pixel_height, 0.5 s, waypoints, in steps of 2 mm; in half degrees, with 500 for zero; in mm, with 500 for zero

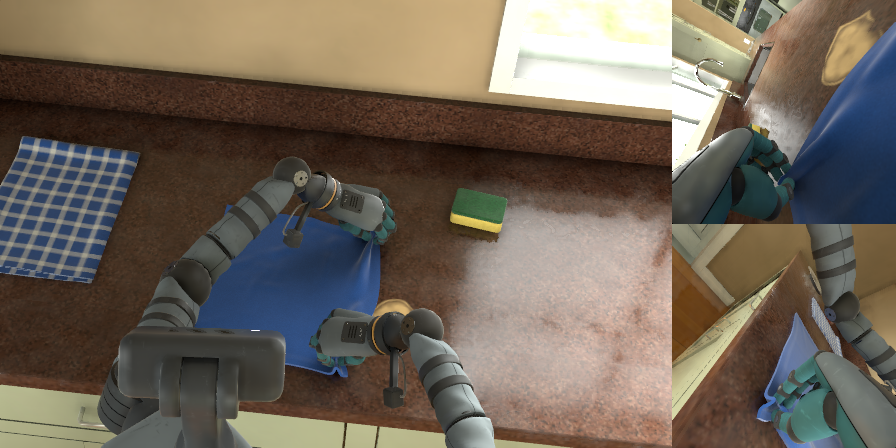R 66 1390 1001, -6 94 34, -98 -12 16, 5, tips 13 35 124, 21 54 126, 4 58 125, -12 54 122, -28 56 109. L 127 1392 1276, 23 91 33, -96 15 26, 3, tips 16 -43 120, 21 -61 124, 4 -61 124, -12 -60 122, -28 -62 109. Camera 2392, 4 73 68, 100 -5 0

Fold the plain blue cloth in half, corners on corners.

R333360499499500500495t502502500i500496499m500491501r500494500l501492500 L366236497500500501497t500495498i500508498m500504499r500504500l500504500
